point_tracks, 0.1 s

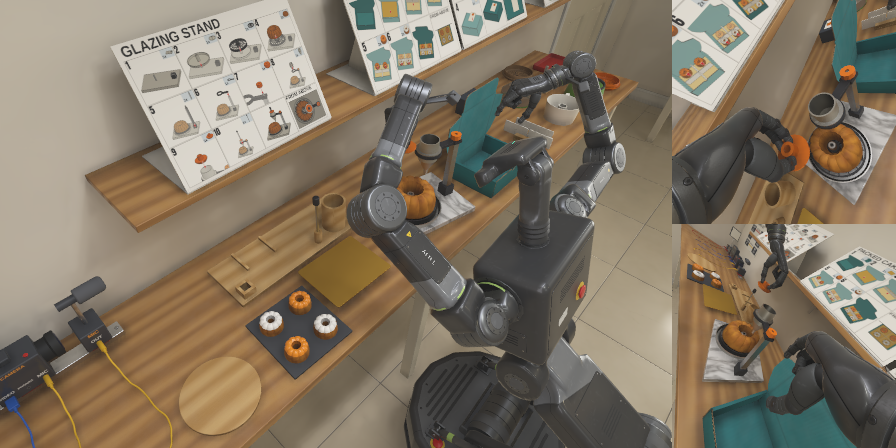R 525 -326 1349, -34 70 63, -94 -19 -29, 46, tips 14 5 124, 15 88 125, 7 44 74, -10 40 66, -21 39 60. L 186 -227 1216, 2 72 70, 5 69 -72, 16, tips 16 -29 124, 24 -61 126, 6 -58 124, -10 -43 56, -22 -42 51. Base. Camera 987, 0 -72 -69
0: (533.8, 79.0, 1.273)
1: (518.1, 117.6, 1.359)
2: (500.0, 111.9, 1.340)
3: (0.014, 0.005, 0.124)
4: (0.015, 0.088, 0.125)
5: (0.007, 0.044, 0.074)
6: (-0.010, 0.040, 0.066)
7: (-0.021, 0.039, 0.060)
10: (407.5, 99.3, 1.133)
11: (404.5, 143.2, 1.204)
12: (402.4, 135.9, 1.229)
13: (0.016, -0.029, 0.124)
14: (0.024, -0.061, 0.126)
15: (0.006, -0.058, 0.124)
16: (-0.010, -0.043, 0.056)
17: (-0.022, -0.042, 0.051)
base: (0.000, 0.000, 0.000)

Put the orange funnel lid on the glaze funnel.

0: (533.9, 79.0, 1.273)
1: (518.2, 117.7, 1.359)
2: (500.1, 111.9, 1.340)
4: (0.015, 0.089, 0.125)
5: (0.007, 0.044, 0.073)
6: (-0.010, 0.040, 0.065)
10: (423.8, 93.3, 1.162)
11: (419.2, 134.9, 1.239)
12: (418.0, 130.7, 1.254)
13: (0.018, -0.042, 0.120)
14: (0.022, -0.050, 0.122)
15: (0.006, -0.056, 0.124)
16: (-0.010, -0.043, 0.057)
